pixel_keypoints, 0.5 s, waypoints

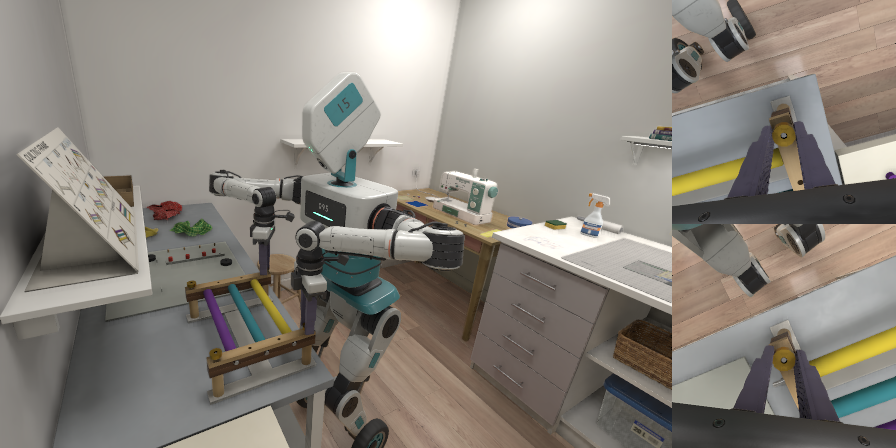R -247 156 1175, -7 94 35, -3 35 -94, 26. L -76 270 904, -7 94 35, 37 34 -86, 27. Base. Camera 709, 7 -93 -35

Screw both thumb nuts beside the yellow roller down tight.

R428518500434564489424566512 L472591499465654506476645493 B500500500
